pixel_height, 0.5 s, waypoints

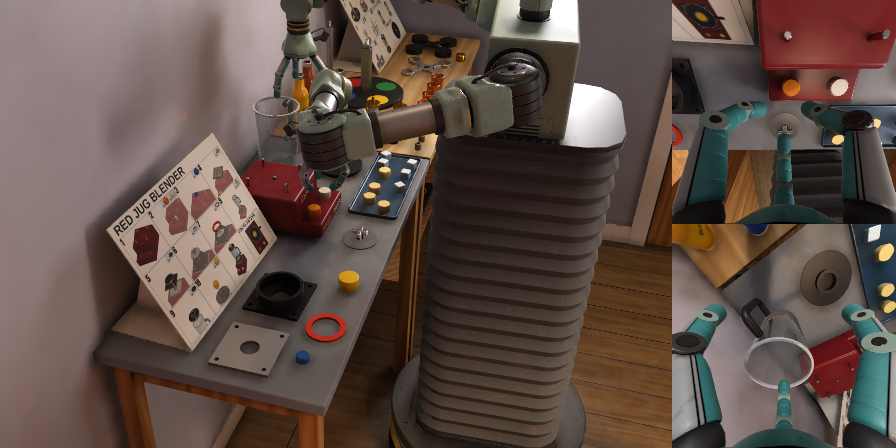R -97 854 1934, 0 100 0, 20 0 -98, 138, tips 0 -77 147, 67 39 147, -67 39 147. L -37 935 1566, -11 99 3, -21 -6 98, 45, tips 0 31 146, 26 -16 146, -27 -15 146. Base. Camera 1084, 0 56 83, 100 0 0

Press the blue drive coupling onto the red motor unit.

R299084230500500500501t500500500i500500500m500500500 L310226163498500494499t500499500i499500500m500500500 B500500500
